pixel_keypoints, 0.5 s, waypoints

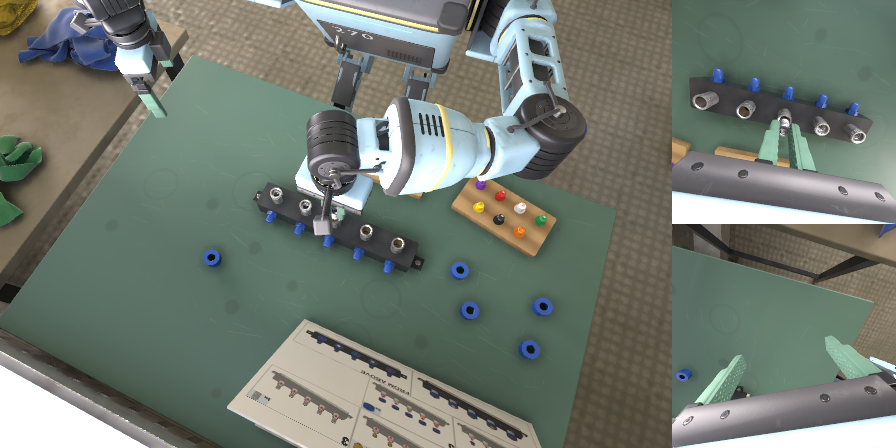R -328 -263 792, 2 37 93, -5 -93 37, 110. L -1 -25 741, 2 37 93, -91 -37 16, 14. Base. Camera 1628, -1 -37 -93

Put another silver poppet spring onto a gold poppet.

R298218500 L497435518491476515505485516 B500500500
